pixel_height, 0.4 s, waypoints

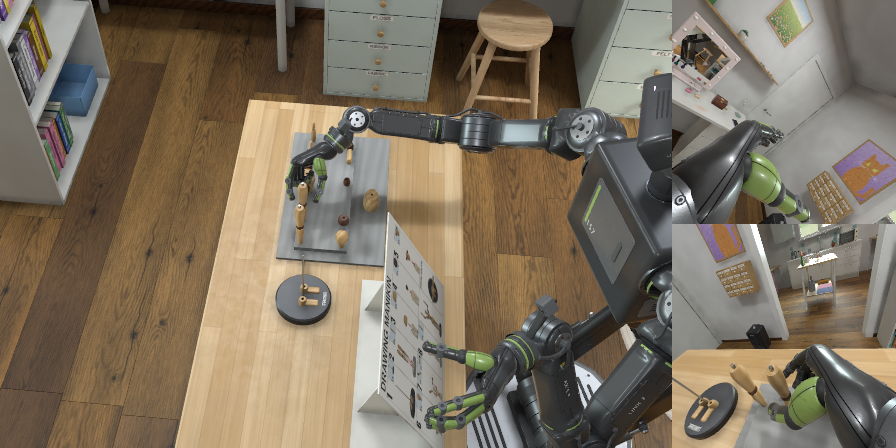R -36 1487 1234, -8 63 -78, -99 2 12, 25, tips 15 19 125, 15 75 125, 6 43 74, -10 40 66, -21 40 59. L 176 1113 566, -100 -2 2, 2 9 100, 96, tips 15 12 123, 21 -106 124, 4 -106 125, -13 -107 122, -28 -104 102. Base. Camera 1599, 2 79 61, 100 -3 0

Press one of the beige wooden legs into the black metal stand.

R303191111517483502499t500500500i500500500m500500500r500500501l500499500 L431379486500500500500 B500500500
